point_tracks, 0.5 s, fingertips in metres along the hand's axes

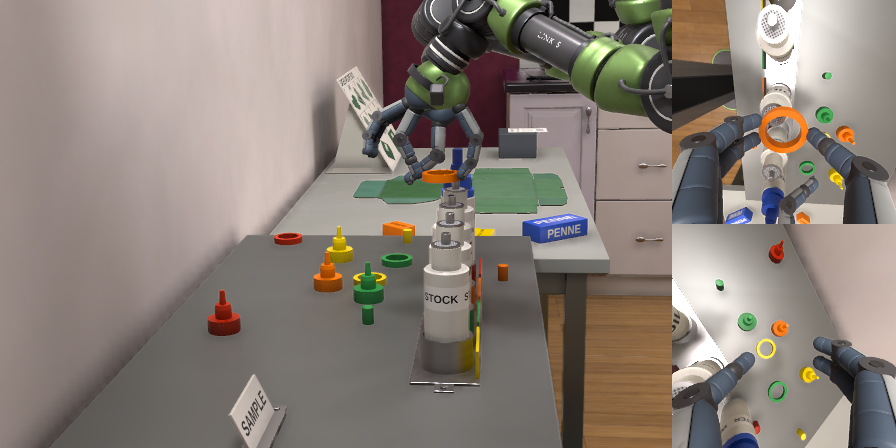R 88 -99 1583, -56 82 11, -73 -55 40, 64, tips 0 -41 146, 12 40 147, -12 39 147. L 149 -80 1447, 6 97 23, -98 1 20, 48, tips 0 33 146, 12 -32 146, -12 -32 147. Base. Camera 483, -3 -97 -23
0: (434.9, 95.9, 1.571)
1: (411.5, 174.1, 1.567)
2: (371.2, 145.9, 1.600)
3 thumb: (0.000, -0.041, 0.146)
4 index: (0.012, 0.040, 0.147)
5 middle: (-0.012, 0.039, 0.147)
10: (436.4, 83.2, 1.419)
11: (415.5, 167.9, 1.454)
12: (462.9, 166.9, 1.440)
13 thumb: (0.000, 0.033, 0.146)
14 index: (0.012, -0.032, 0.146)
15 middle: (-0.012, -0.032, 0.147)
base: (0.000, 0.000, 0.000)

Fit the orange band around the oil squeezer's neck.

0: (433.6, 79.9, 1.627)
1: (408.1, 151.3, 1.675)
2: (372.4, 129.8, 1.627)
5 middle: (-0.012, 0.040, 0.147)
10: (445.6, 90.0, 1.419)
11: (430.2, 174.4, 1.453)
12: (467.4, 173.7, 1.441)
13 thumb: (0.000, 0.029, 0.145)
14 index: (0.012, -0.030, 0.146)
15 middle: (-0.012, -0.029, 0.146)
